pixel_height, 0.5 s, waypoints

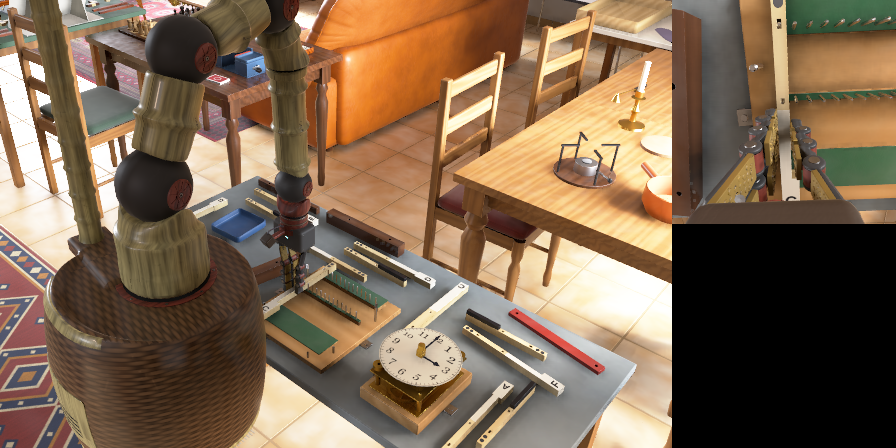R -80 1040 1334, 0 100 0, 74 0 -67, 12. Base. Camera 1095, 1 54 84, 100 -2 0

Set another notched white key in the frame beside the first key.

R294283055501500499515 B500500500
